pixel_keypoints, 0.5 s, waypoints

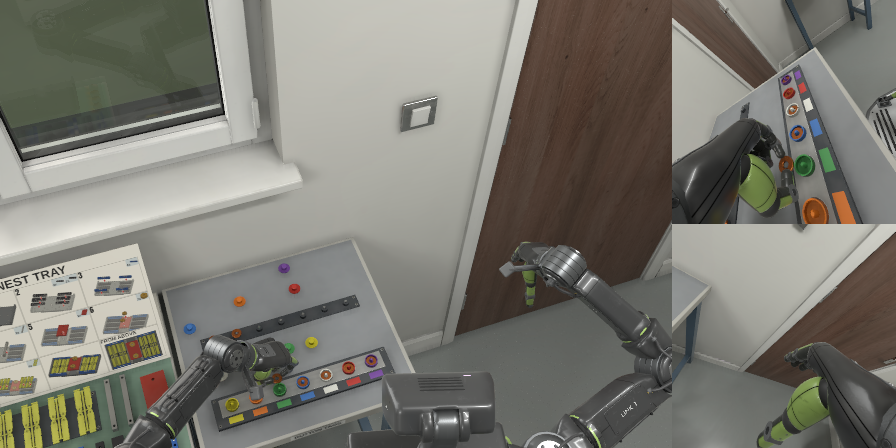R 410 121 1650, 0 62 78, -8 -78 62, 96, tips 15 -12 123, 21 106 124, 4 106 125, -13 107 122, -28 104 102. L -135 352 1723, -1 62 79, -84 42 -34, 9, tips 18 -29 107, 18 -62 108, 7 -44 66, -10 -41 60, -22 -41 54. Base. Camera 2406, 0 -62 -78

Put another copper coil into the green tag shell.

R696532500 L440704498439744499448738497t500499499i501504498m500500500r500500500l501501500 B500500500
